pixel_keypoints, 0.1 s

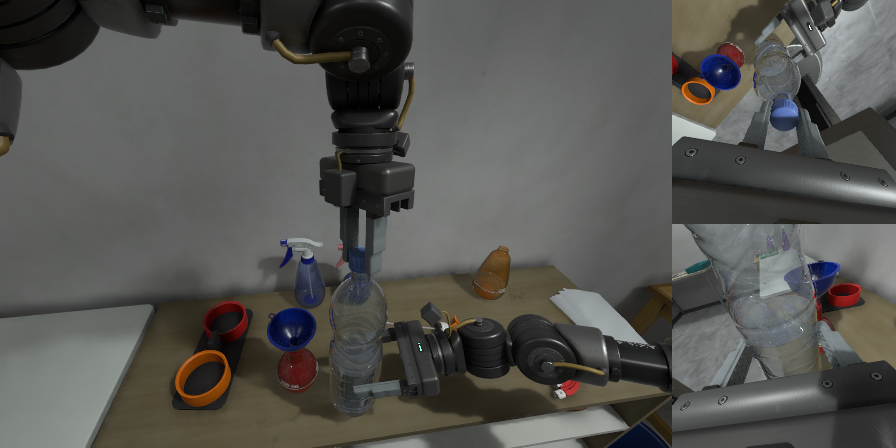R 39 243 497, -98 19 10, -3 -56 83, 77. L 32 42 364, 1 94 35, 62 27 -74, 32. Camera 629, 0 -83 -56

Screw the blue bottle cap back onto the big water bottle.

R591691498524748502519672492 L527411468530555532519546467
